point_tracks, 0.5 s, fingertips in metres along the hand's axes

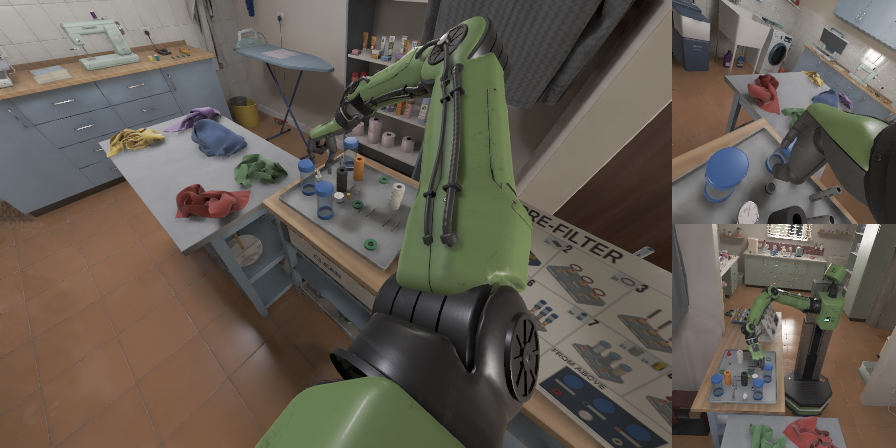R -47 -195 702, -8 72 69, -95 -27 16, 15, tips 14 26 124, 15 68 125, 6 43 74, -10 40 66. Base. Head -49 48. Camera 565, 0 -66 -75
0: (321.6, 121.3, 0.619)
1: (325.3, 162.0, 0.699)
2: (314.9, 159.6, 0.705)
3 thumb: (0.014, 0.026, 0.124)
4 index: (0.015, 0.068, 0.125)
5 middle: (0.006, 0.043, 0.074)
6 ring: (-0.010, 0.040, 0.066)
base: (0.000, 0.000, 0.000)
head: (-0.850, 0.845)

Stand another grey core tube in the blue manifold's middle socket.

0: (322.0, 121.1, 0.617)
1: (325.6, 161.9, 0.697)
2: (315.2, 159.5, 0.703)
4 index: (0.014, 0.068, 0.125)
5 middle: (0.006, 0.043, 0.075)
base: (0.049, 0.000, 0.000)
head: (-0.849, 0.845)
